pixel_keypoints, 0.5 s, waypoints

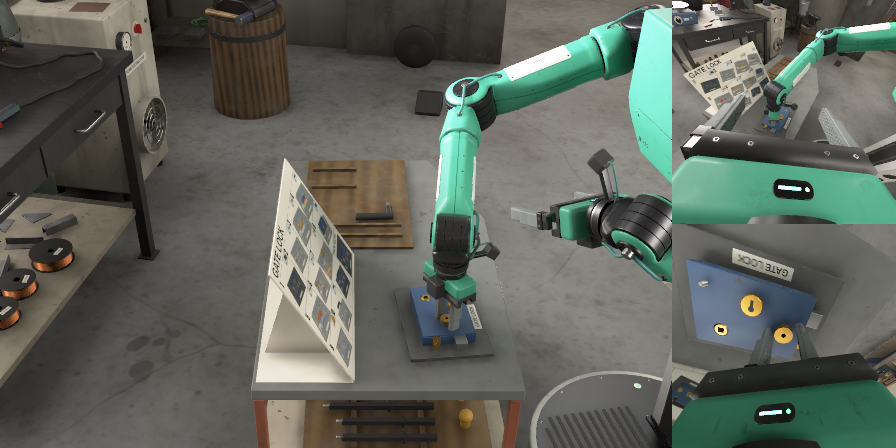R 225 192 1680, 2 83 56, 52 47 -71, 34. L 336 -27 1296, -39 -16 91, 91 -20 36, 110. Base. Camera 1152, -1 -83 -56

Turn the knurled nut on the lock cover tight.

R612568500600634494617643506 L763490500745461500677485500 B500500500
